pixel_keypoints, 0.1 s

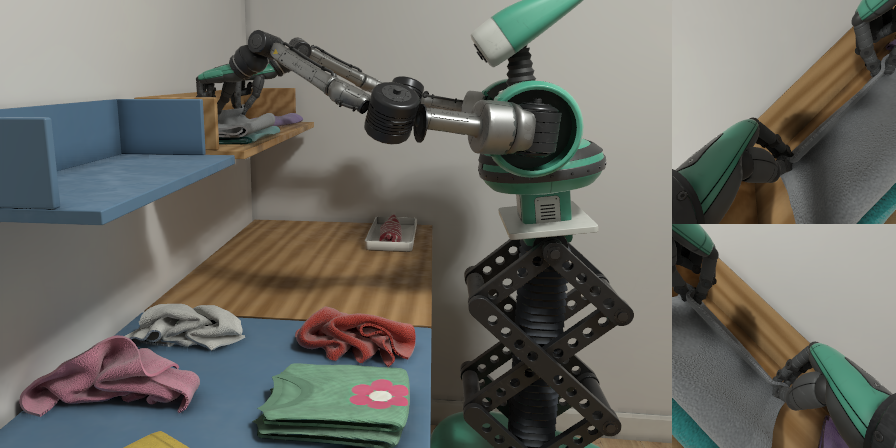R -251 -306 1679, -30 94 17, -95 -27 -18, 0, tips 17 38 125, 24 51 126, 6 51 127, -10 43 56, -22 42 51. L -289 -252 1471, -28 90 34, 87 39 -31, 0, tips 13 -43 125, 22 -53 126, 6 -53 127, -10 -43 56, -22 -42 51. Base. Camera 511, 0 -97 -23

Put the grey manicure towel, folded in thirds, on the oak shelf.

R415262501407330501400328501t503538480i495481491m498479487r499500500l500500500 L384264501377342501370337501t507463480i497519491m497520487r500500500l501501500 B500500500
